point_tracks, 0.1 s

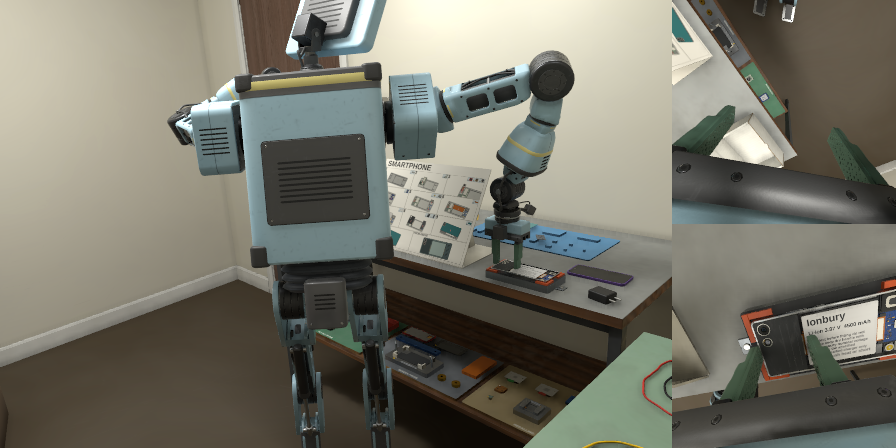R 470 103 1502, 8 95 30, 66 17 -73, 53. L -188 -271 1815, 9 95 29, -100 7 7, 110. Base. Camera 613, -9 -95 -29
0: (506.2, 219.0, 1.467)
1: (494.0, 257.7, 1.529)
2: (517.8, 263.6, 1.476)
10: (274.1, 105.0, 1.781)
11: (259.1, 143.2, 1.819)
12: (297.8, 140.0, 1.811)
base: (0.000, 0.000, 0.000)

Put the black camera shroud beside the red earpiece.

0: (506.1, 218.3, 1.466)
1: (492.6, 256.7, 1.532)
2: (519.3, 263.2, 1.472)
10: (274.1, 104.9, 1.781)
11: (259.2, 143.2, 1.819)
12: (297.8, 140.0, 1.811)
